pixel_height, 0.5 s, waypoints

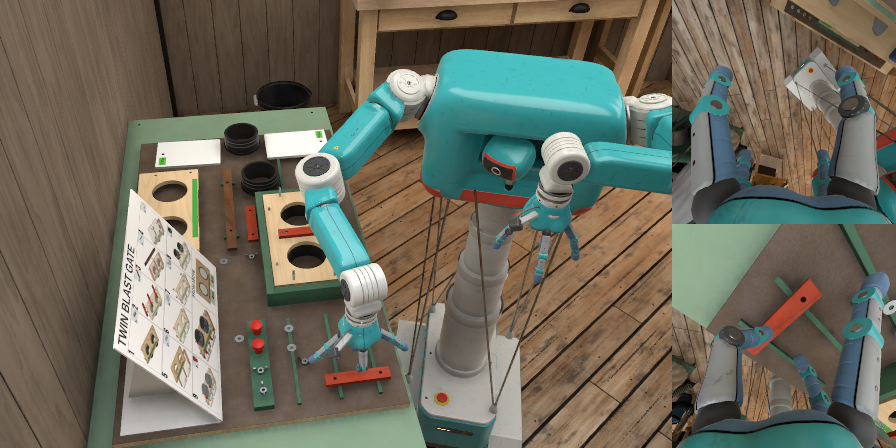R 65 1056 785, -1 100 1, -17 -1 99, 37, tips 0 -25 123, 91 0 113, 0 25 123, -96 0 108. L 399 841 880, 0 100 0, -98 0 19, 126, tips 0 73 123, 73 0 123, 0 -73 123, -73 0 123. Base. Camera 1135, 1 67 75, 100 -2 0

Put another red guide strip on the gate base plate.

R358366061500500500501i504500496m500499500r500500500 L535248295500500500500 B500500500
